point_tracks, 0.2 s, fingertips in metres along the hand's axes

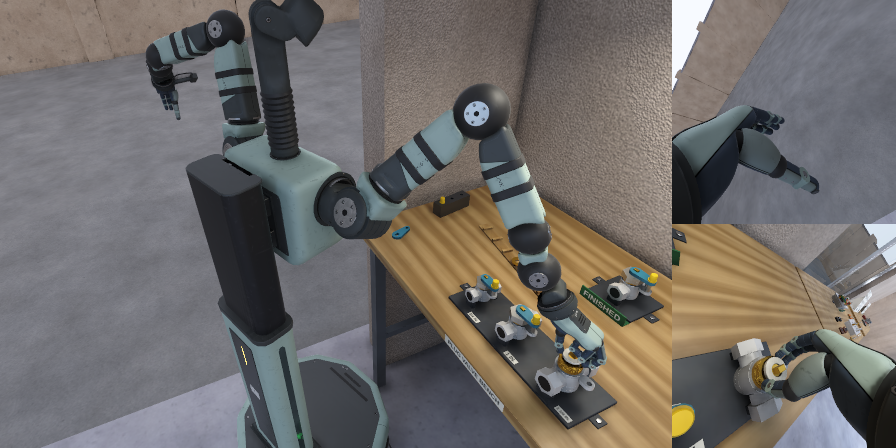R 452 248 830, 6 80 59, 79 32 -52, 32, tips 13 16 105, 20 61 105, 6 61 105, -8 37 47. L -515 -361 1407, 5 80 60, 41 53 -74, 81, tips 13 10 103, 18 -89 104, 3 -89 105, -11 -90 102. Base. Camera 810, -7 -81 -58
0: (591.2, 310.4, 0.758)
1: (558.6, 347.3, 0.843)
2: (588.1, 360.3, 0.816)
3 thumb: (0.013, 0.016, 0.105)
4 index: (0.020, 0.061, 0.105)
5 middle: (0.006, 0.061, 0.105)
6 ring: (-0.008, 0.037, 0.047)
10: (164.4, 73.2, 1.335)
11: (177.2, 116.1, 1.370)
12: (172.7, 105.5, 1.444)
13 thumb: (0.013, 0.010, 0.103)
14 index: (0.018, -0.089, 0.104)
15 middle: (0.003, -0.089, 0.105)
16 ring: (-0.011, -0.090, 0.102)
base: (0.000, 0.000, 0.000)

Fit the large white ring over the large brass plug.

0: (591.4, 310.9, 0.758)
1: (557.4, 347.1, 0.844)
2: (589.6, 361.3, 0.815)
3 thumb: (0.013, 0.013, 0.105)
4 index: (0.020, 0.064, 0.105)
5 middle: (0.006, 0.066, 0.106)
6 ring: (-0.008, 0.037, 0.046)
10: (164.4, 73.1, 1.335)
11: (177.2, 116.1, 1.369)
12: (172.8, 105.5, 1.444)
